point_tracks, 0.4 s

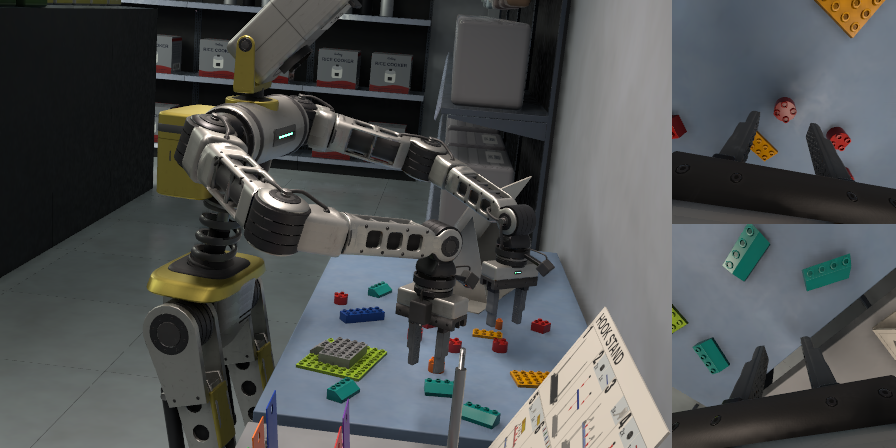R 151 230 1541, -7 97 24, 78 20 -59, 39. L 345 194 1886, -8 97 23, -88 5 -47, 55. Base. Camera 675, 7 -97 -23
0: (432.1, 291.9, 1.513)
1: (410.4, 354.9, 1.558)
2: (440.1, 365.2, 1.523)
10: (510.2, 261.7, 1.858)
11: (488.4, 319.5, 1.868)
12: (517.6, 316.1, 1.903)
base: (0.000, 0.000, 0.000)

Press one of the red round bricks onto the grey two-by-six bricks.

10: (507.5, 274.0, 1.863)
11: (486.4, 332.0, 1.872)
12: (514.4, 327.7, 1.911)
